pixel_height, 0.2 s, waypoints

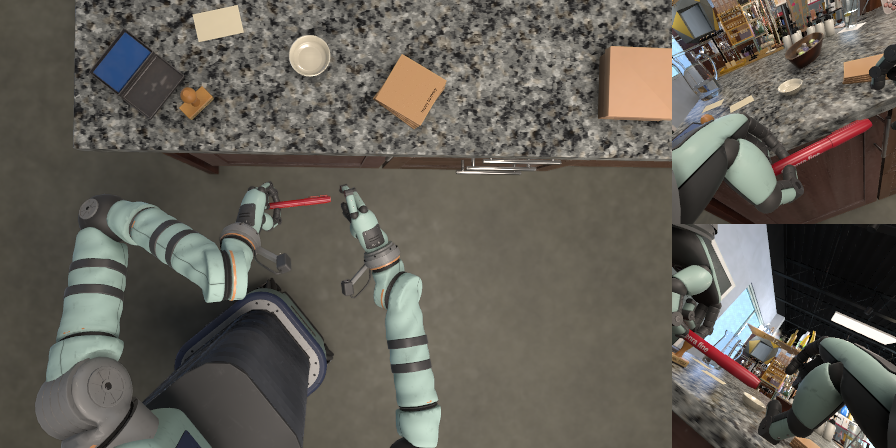R 29 847 54, -46 51 72, -9 -84 54, 22, tips 13 15 91, 14 64 92, 5 37 62. L -87 860 39, 39 91 10, 16 4 -99, 3, tips 15 -27 90, 16 -45 92, 6 -38 53. Camera 927, 2 100 0, 100 -2 0

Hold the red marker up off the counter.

R337194078500501501495t500504500i501496500m500500500 L277203067500500500497t501497499i501503498m500500500
